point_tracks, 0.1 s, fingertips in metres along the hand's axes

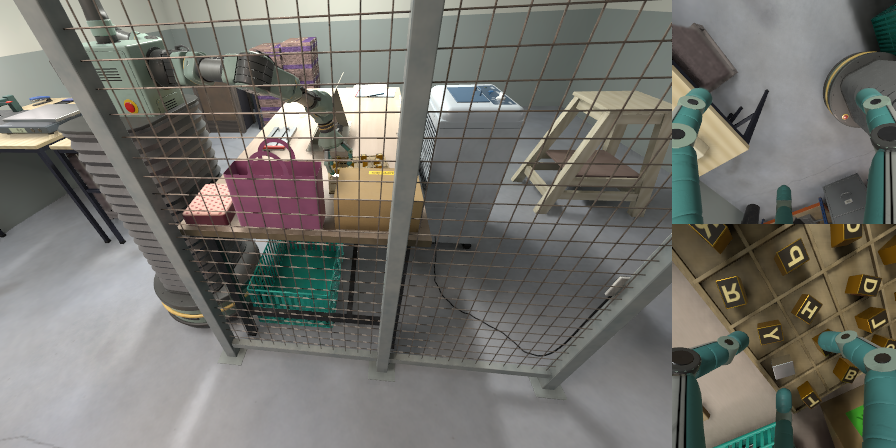R 6 -234 1120, 25 75 62, 54 42 -73, 76, tips 0 -47 147, 40 23 146, -40 23 146. L -1055 -712 1449, 4 78 63, 98 7 -16, 142, tips 0 82 147, 71 -41 147, -71 -41 147. Base. Camera 579, -5 -78 -63
0: (328.5, 136.3, 1.047)
1: (330.1, 161.3, 1.156)
2: (343.1, 167.8, 1.085)
3 thumb: (0.000, -0.047, 0.147)
4 index: (0.040, 0.023, 0.146)
5 middle: (-0.040, 0.023, 0.146)
10: (118.9, 58.8, 1.374)
11: (144.8, 85.3, 1.436)
12: (117.6, 85.5, 1.462)
13 thumb: (0.000, 0.082, 0.147)
14 index: (0.071, -0.041, 0.147)
15 middle: (-0.071, -0.041, 0.147)
base: (0.000, 0.000, 0.000)

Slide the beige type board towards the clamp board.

0: (328.8, 141.4, 1.059)
1: (330.4, 165.6, 1.168)
2: (343.3, 172.3, 1.098)
10: (118.8, 58.8, 1.374)
11: (144.7, 85.3, 1.436)
12: (117.5, 85.5, 1.462)
